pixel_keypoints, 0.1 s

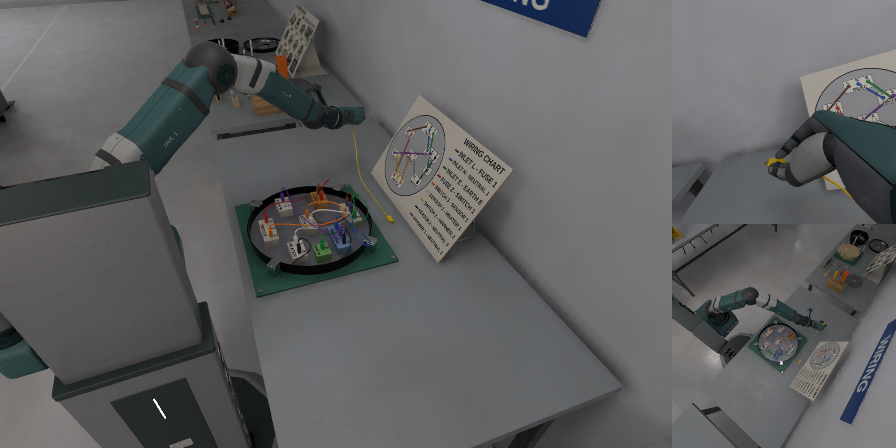R 46 -344 1297, -3 -14 99, 100 -4 3, 1, tips 16 35 124, 16 58 126, 7 45 63. Base. Camera 766, 0 -76 -65

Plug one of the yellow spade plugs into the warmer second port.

R519309448515321453518321453t501516495i502485495m500500500 B500500500
